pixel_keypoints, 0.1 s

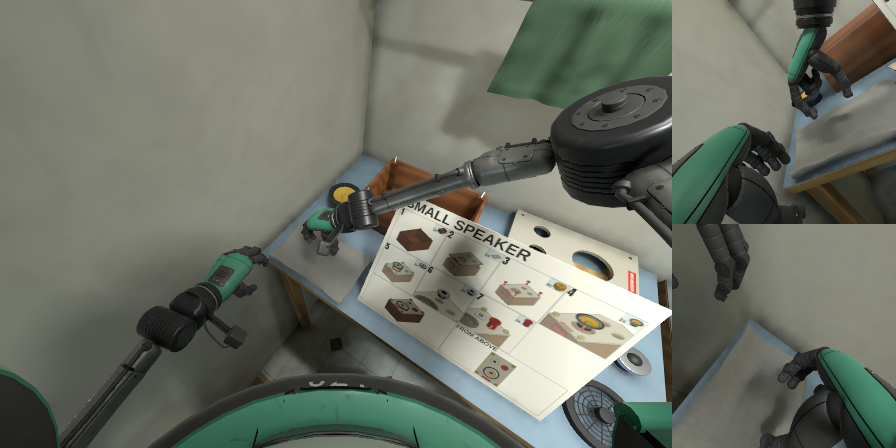R -38 55 665, 1 62 79, -79 -47 38, 60, tips 15 9 124, 24 84 125, 7 84 125, -10 40 66, -21 39 59. L -186 121 594, 15 26 95, -32 92 -20, 46, tips 15 -17 124, 21 -77 125, 4 -77 125, -12 -78 122, -28 -80 109. Base. Head 0 50. Camera 626, -1 -62 -79

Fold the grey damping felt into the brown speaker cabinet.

R483493525499547520474522524t500500500i500500500m500500500r500500500l500500500 L394568500417592501425557499t500500500i500500500m500500500r500501500l500500501 B500500500
